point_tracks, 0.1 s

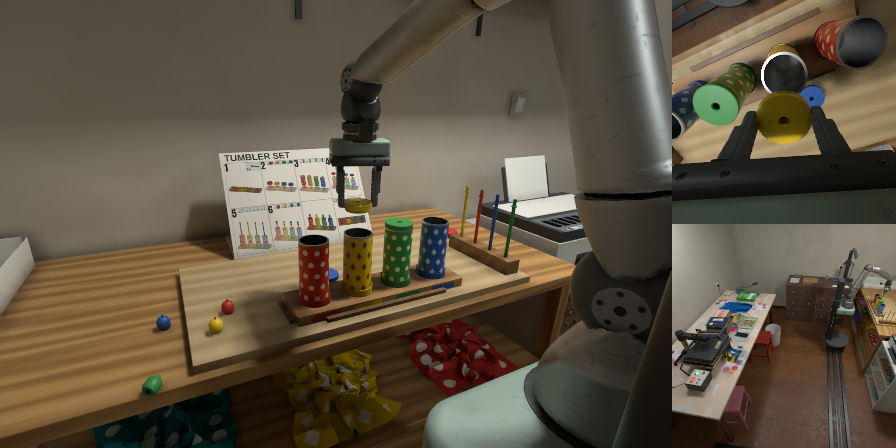R 44 -47 746, -1 94 33, -99 3 -13, 56. Base. Camera 419, 1 -95 -33
0: (358.7, 138.7, 0.706)
1: (375.2, 199.0, 0.751)
2: (337.9, 200.0, 0.741)
base: (0.000, 0.000, 0.000)

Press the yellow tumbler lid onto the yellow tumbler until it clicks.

0: (360.1, 143.6, 0.680)
1: (374.6, 205.5, 0.726)
2: (341.6, 207.4, 0.712)
